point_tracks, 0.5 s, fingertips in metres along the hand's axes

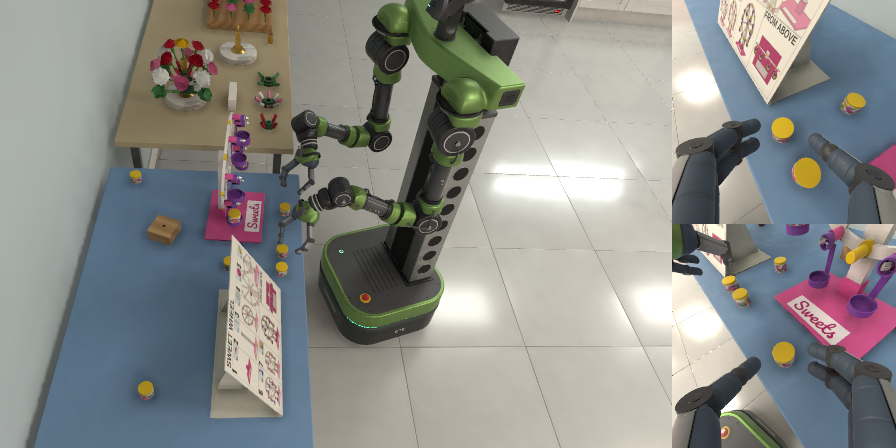R -154 -132 2020, -46 89 1, -86 -44 26, 50, tips 0 -34 146, 12 33 146, -12 33 147. L -146 68 1833, -45 89 1, -86 -44 25, 51, tips 0 35 145, 12 -33 146, -12 -34 147. Base. Camera 1495, 13 -68 -73
0: (307.0, 155.5, 2.019)
1: (299.9, 189.9, 2.010)
2: (283.3, 181.5, 2.029)
3 thumb: (0.000, -0.034, 0.146)
4 index: (0.012, 0.033, 0.146)
5 middle: (-0.012, 0.033, 0.147)
10: (306.1, 210.6, 1.832)
11: (280.1, 239.1, 1.842)
12: (298.9, 249.0, 1.824)
13 thumb: (0.000, 0.035, 0.145)
14 index: (0.012, -0.033, 0.146)
15 middle: (-0.012, -0.034, 0.147)
base: (0.000, 0.000, 0.000)

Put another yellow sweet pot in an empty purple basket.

0: (306.3, 158.6, 2.022)
1: (299.9, 193.2, 2.014)
2: (282.7, 184.7, 2.032)
3 thumb: (0.000, -0.035, 0.146)
4 index: (0.012, 0.034, 0.146)
10: (306.1, 210.6, 1.832)
11: (280.1, 239.0, 1.842)
12: (298.9, 248.9, 1.824)
